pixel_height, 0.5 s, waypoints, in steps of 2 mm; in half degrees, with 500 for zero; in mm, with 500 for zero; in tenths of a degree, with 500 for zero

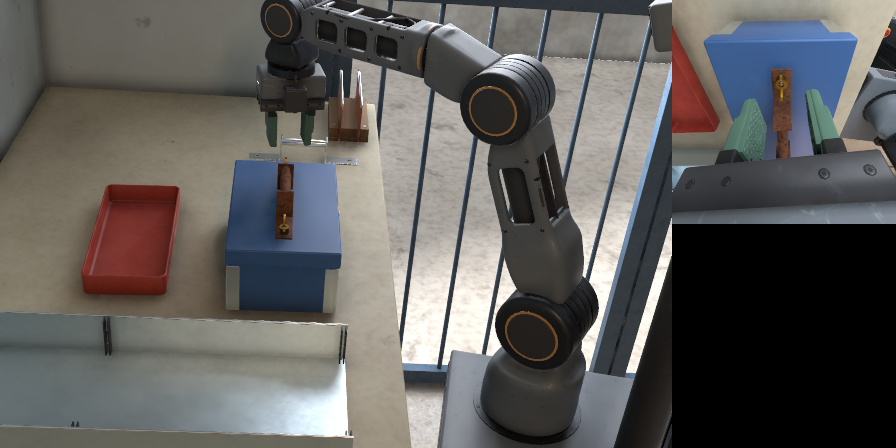R -29 653 1295, 1 100 -1, 98 0 20, 41. Base. Camera 1648, 3 53 85, 100 -6 0

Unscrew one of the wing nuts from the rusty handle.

R285164471500499500460
